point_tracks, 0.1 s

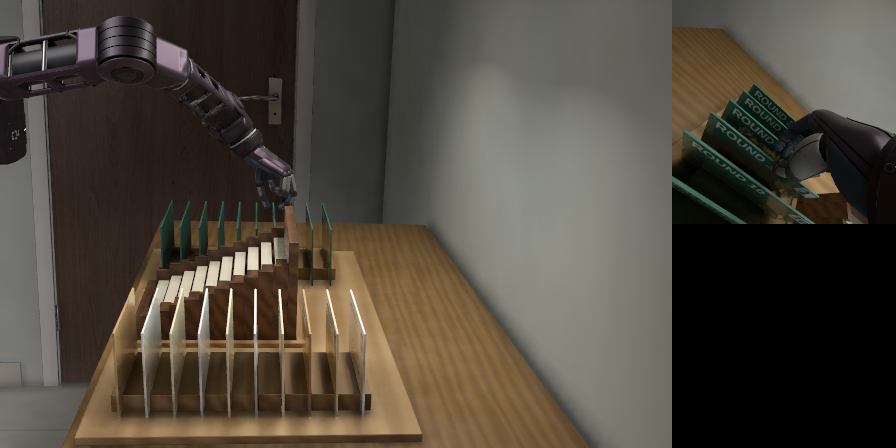R -119 -39 1558, -4 96 26, 99 2 10, 12, tips 13 27 105, 20 52 105, 5 52 105, -8 34 55, -18 33 50. Base. Camera 521, 4 -96 -26
0: (274.6, 141.1, 1.526)
1: (264.6, 202.8, 1.557)
2: (281.5, 203.1, 1.560)
3: (0.013, 0.027, 0.105)
4: (0.020, 0.052, 0.105)
5: (0.005, 0.052, 0.105)
6: (-0.008, 0.034, 0.055)
7: (-0.018, 0.033, 0.050)
base: (0.000, 0.000, 0.000)

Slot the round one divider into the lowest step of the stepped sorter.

0: (274.6, 145.1, 1.530)
1: (264.7, 206.6, 1.560)
2: (281.6, 206.9, 1.563)
6: (-0.008, 0.034, 0.056)
7: (-0.017, 0.033, 0.050)
